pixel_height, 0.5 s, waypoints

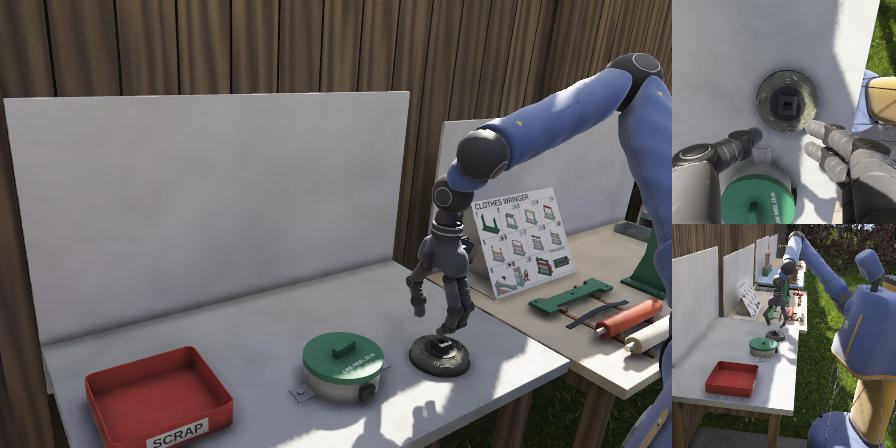R 233 542 958, -1 100 0, 57 1 -82, 55, tips 0 -39 177, 15 37 178, -15 38 178. Base. Camera 652, 2 35 94, 100 -6 0

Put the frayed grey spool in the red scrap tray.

R444320094501502499499t500500500i500500500m500500500 B500500500
